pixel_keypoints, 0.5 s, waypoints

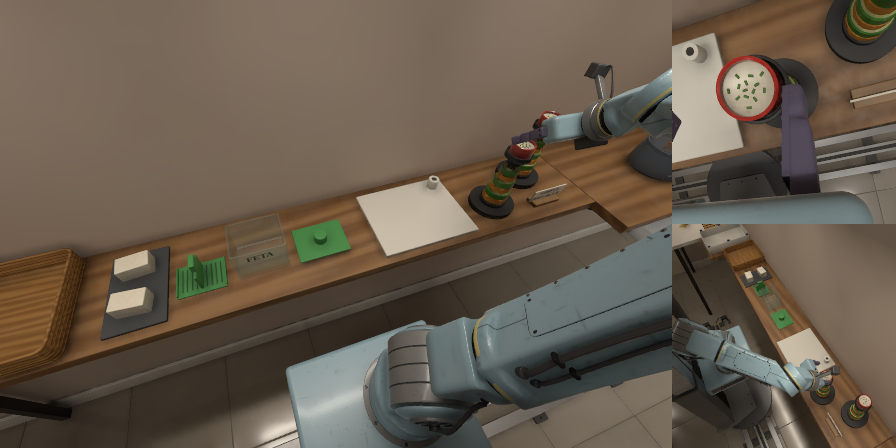R 447 -186 601, -16 -6 99, 97 -18 15, 72. Base. Camera 573, 0 -63 -78

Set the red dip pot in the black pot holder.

R826333358723369386764359389
